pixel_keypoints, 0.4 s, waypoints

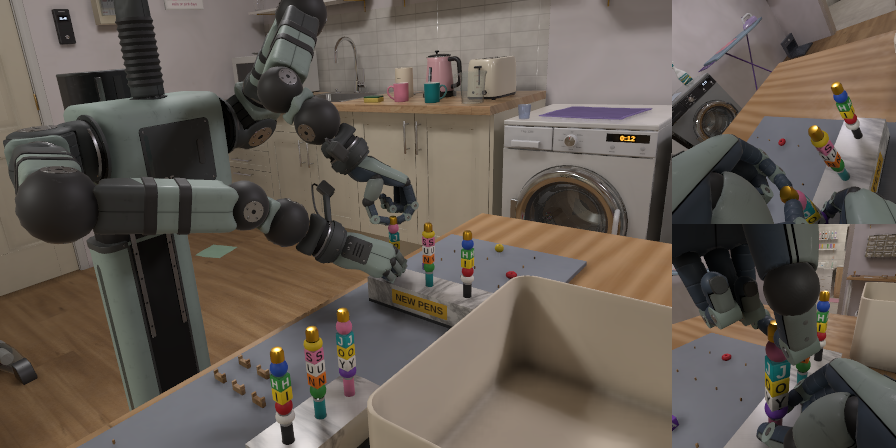R 96 71 836, 51 40 76, 79 14 -60, 0, tips 14 30 104, 13 48 105, 6 38 53, -8 36 47. L 93 3 811, 14 99 8, -96 16 -23, 3, tips 14 -26 90, 16 -46 92, 5 -36 59, -8 -33 53. Base. Camera 410, -8 -94 -32

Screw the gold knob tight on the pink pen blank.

R522522498554564496561566499t498509497i501492498m500500501r500500501 L556385498552501503564501493t501494498i502509496m500500496r500500497 B500500500
